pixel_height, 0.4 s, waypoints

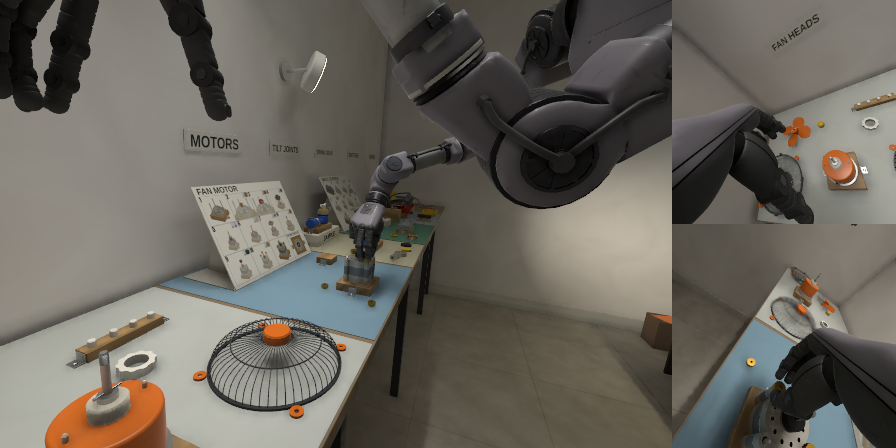R 103 247 834, 0 100 -1, -51 -1 -86, 16, tips 17 32 123, 22 61 124, 5 65 125, -11 40 62, -27 38 56. L -144 -34 235, 0 100 0, 100 0 4, 96, tips 15 12 123, 26 -105 124, 5 -106 125, -16 -106 122, -40 -102 103. Base. Camera 360, 1 20 98, 100 -5 0

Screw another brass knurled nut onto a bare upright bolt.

R369254122500479500515t499492501i501508501m500506500r500500503l500500503 L130097394 B500500500
